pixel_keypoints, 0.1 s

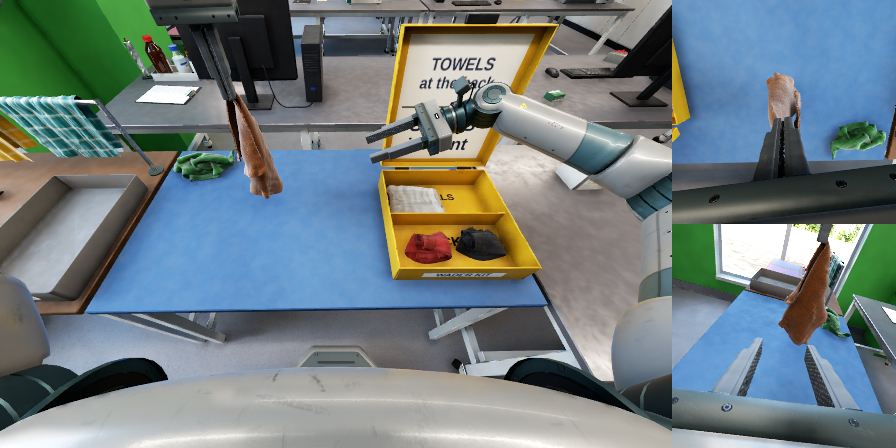R 93 -191 561, -92 25 29, -8 -86 50, 60. L -233 -286 484, 0 55 84, -99 12 -8, 3. Base. Head 0 54. Camera 651, 0 -58 -82

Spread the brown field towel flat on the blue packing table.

R584367521536402499532370504 L359169442385289453393288452 B500500500
